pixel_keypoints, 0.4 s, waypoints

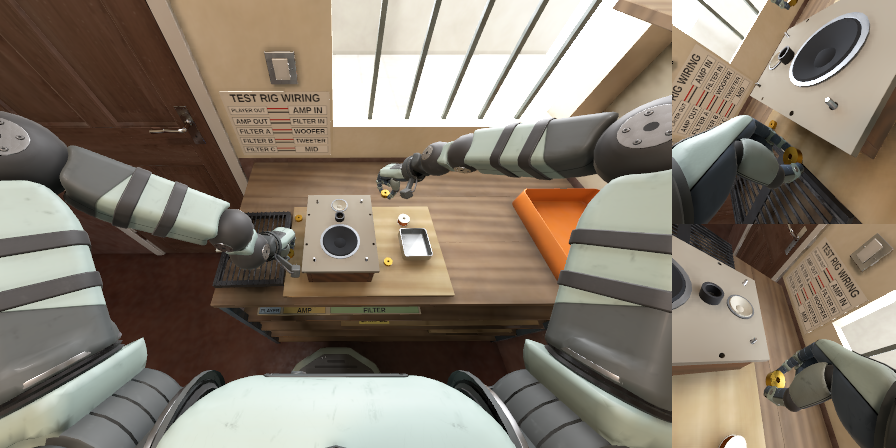R 147 -93 662, 0 57 82, -65 -62 43, 11, tips 13 24 104, 13 55 105, 6 38 53, -9 37 47. L -128 78 616, -2 58 81, -25 79 -56, 10, tips 12 -23 104, 13 -55 105, 5 -37 53, -9 -37 47. Base. Head 0 55. Camera 637, 0 -57 -82

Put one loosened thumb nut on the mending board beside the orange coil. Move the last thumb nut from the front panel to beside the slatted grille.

R555430588549474579545468572t501512496i502487496m500500500r500500500 L449523587455559580457550569t501487496i502514496m500500500r500500500 B500500500
